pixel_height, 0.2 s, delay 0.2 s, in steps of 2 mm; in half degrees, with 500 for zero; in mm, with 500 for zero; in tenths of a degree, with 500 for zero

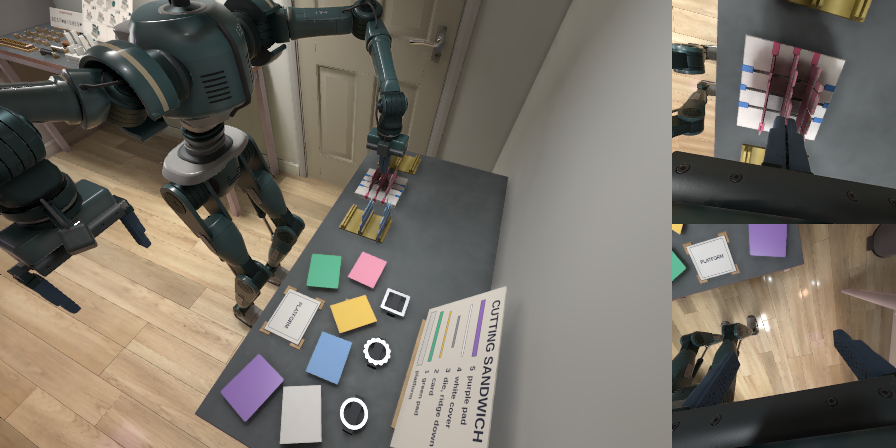R -324 382 253, 0 100 0, -43 0 -90, 110. L 150 616 780, 0 100 -1, 91 0 -42, 1. Base. Camera 1513, 0 75 67, 100 0 0

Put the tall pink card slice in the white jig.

R107268566 L383168448500500500511
